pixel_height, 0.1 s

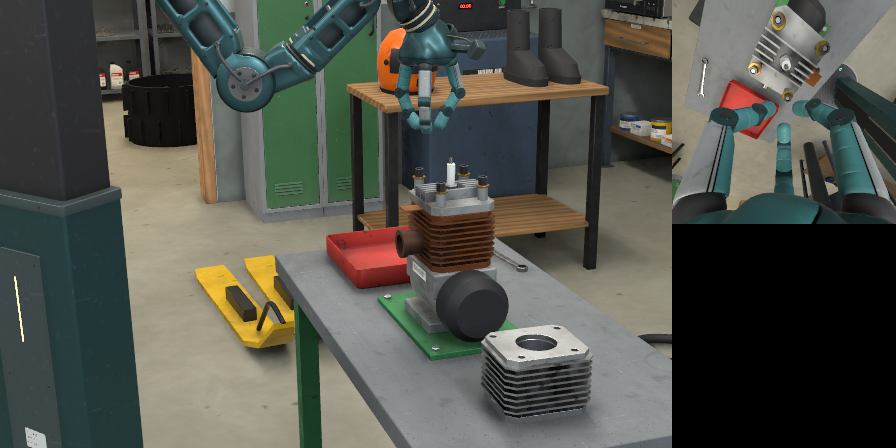R 138 331 1598, 0 100 0, -94 0 -33, 24, tips 0 -20 152, 18 10 153, -18 10 153. Base. Camera 664, -1 30 95, 100 3 0

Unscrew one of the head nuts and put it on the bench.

R426120334500500500501t500500500i500500500m500500500 B500500500
